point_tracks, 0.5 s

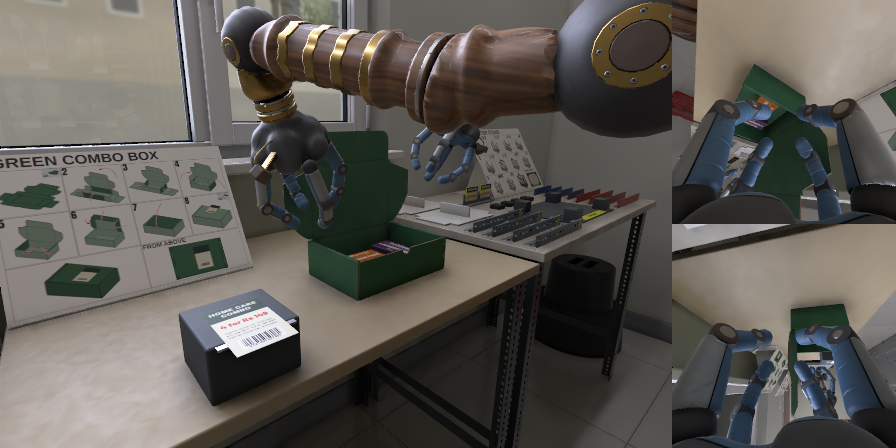R 247 -139 955, -55 83 -7, -17 -19 -97, 53, tips 0 -36 179, 37 0 179, 0 36 179, -36 0 179. L -43 -25 654, 24 77 60, -82 48 -29, 58, tips 0 38 179, 38 0 179, 0 -39 179, -39 0 179. Base. Camera 1067, -1 -97 -26
0: (453.8, 132.0, 0.963)
1: (428.5, 174.1, 0.990)
2: (430.8, 164.9, 0.919)
3: (0.000, -0.036, 0.179)
4: (0.037, 0.000, 0.179)
5: (0.000, 0.036, 0.179)
6: (-0.036, 0.000, 0.179)
10: (290.3, 149.2, 0.582)
11: (292.5, 219.2, 0.643)
12: (329.2, 198.7, 0.665)
13: (0.000, 0.038, 0.179)
14: (0.038, 0.000, 0.179)
15: (0.000, -0.039, 0.179)
16: (-0.039, 0.000, 0.179)
base: (0.000, 0.000, 0.000)

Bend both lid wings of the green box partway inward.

0: (443.6, 138.1, 0.940)
1: (417.8, 180.8, 0.967)
2: (419.6, 172.0, 0.896)
3: (0.000, -0.037, 0.179)
4: (0.036, 0.000, 0.179)
5: (0.000, 0.037, 0.179)
10: (226.7, 149.5, 0.618)
11: (256.4, 203.7, 0.698)
12: (278.9, 192.7, 0.685)
13: (0.000, 0.026, 0.175)
14: (0.022, 0.000, 0.173)
15: (0.000, -0.023, 0.173)
16: (-0.023, 0.000, 0.173)
